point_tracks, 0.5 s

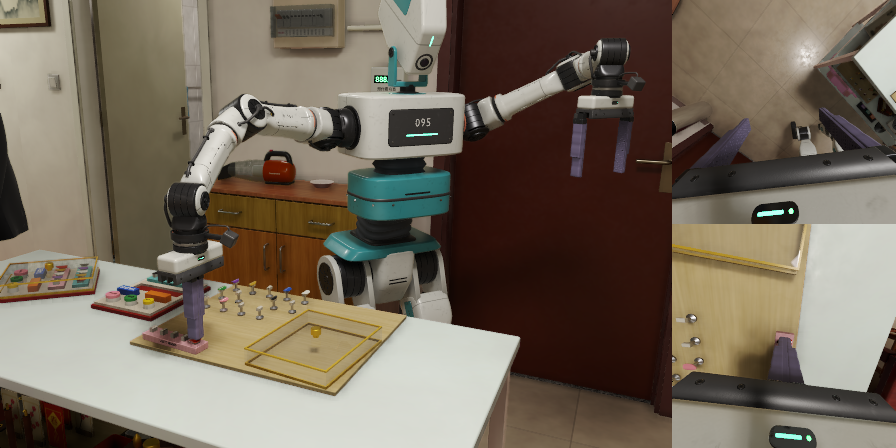R -269 206 1167, 0 97 25, -49 22 -85, 0. L 604 -126 1402, 0 97 25, -90 11 -43, 128. Base. Camera 538, 0 -97 -25
0: (191.2, 271.3, 1.137)
1: (198.2, 328.8, 1.176)
2: (191.1, 332.6, 1.159)
10: (603.3, 115.6, 1.372)
11: (574.0, 170.7, 1.370)
12: (619.8, 166.2, 1.433)
base: (0.000, 0.000, 0.000)

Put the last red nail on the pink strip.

0: (191.2, 269.4, 1.136)
1: (204.6, 323.6, 1.190)
2: (184.5, 334.5, 1.142)
10: (603.3, 115.6, 1.372)
11: (574.1, 170.7, 1.370)
12: (619.9, 166.2, 1.433)
